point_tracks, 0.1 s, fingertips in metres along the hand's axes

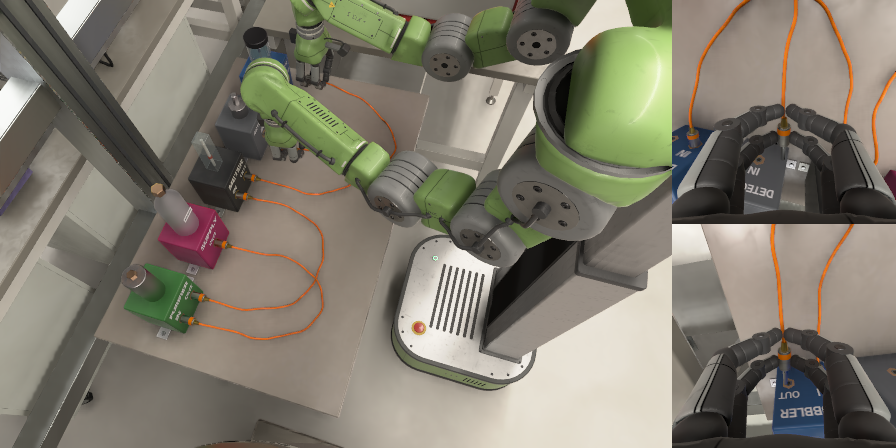R -46 -354 1144, 6 42 91, -40 84 -36, 0, tips 19 -9 145, 18 7 144, -18 14 146, -18 -13 146. L -96 -173 1064, 11 28 95, -18 95 -25, 0, tips 19 9 145, 18 -7 144, -18 -13 146, -18 13 146. Base. Camera 962, -6 -42 -90
0: (311.1, 39.8, 1.035)
1: (318.0, 74.9, 1.147)
2: (314.5, 80.9, 1.140)
3 thumb: (0.019, -0.009, 0.145)
4 index: (0.018, 0.007, 0.144)
5 middle: (-0.018, 0.014, 0.146)
6 ring: (-0.018, -0.013, 0.146)
10: (280.9, 121.0, 0.950)
11: (291.6, 150.7, 1.062)
12: (293.4, 142.6, 1.067)
13 thumb: (0.019, 0.009, 0.145)
14 index: (0.018, -0.007, 0.144)
15 middle: (-0.018, -0.013, 0.146)
16 ring: (-0.018, 0.013, 0.146)
base: (0.000, 0.000, 0.000)

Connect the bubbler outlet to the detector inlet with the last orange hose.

0: (308.9, 43.0, 1.048)
1: (315.4, 77.3, 1.161)
2: (312.8, 83.4, 1.153)
3 thumb: (0.018, 0.000, 0.140)
4 index: (0.018, -0.005, 0.138)
5 middle: (-0.018, -0.006, 0.137)
6 ring: (-0.018, 0.006, 0.137)
10: (279.0, 114.1, 0.974)
11: (289.5, 142.9, 1.087)
12: (292.0, 135.2, 1.091)
13 thumb: (0.018, 0.001, 0.140)
14 index: (0.018, 0.005, 0.138)
15 middle: (-0.018, 0.006, 0.137)
16 ring: (-0.018, -0.006, 0.137)
